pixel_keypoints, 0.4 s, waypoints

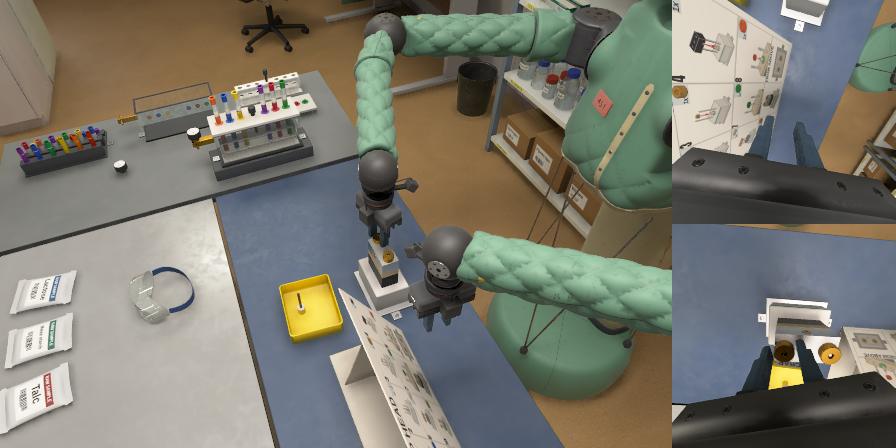R 103 30 1178, 7 68 73, 60 56 -58, 33. L 195 188 940, 6 68 73, 94 -28 18, 29. Camera 1863, -6 -68 -73

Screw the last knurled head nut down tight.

R541464500531513494551522506 L605588500611638500588649500
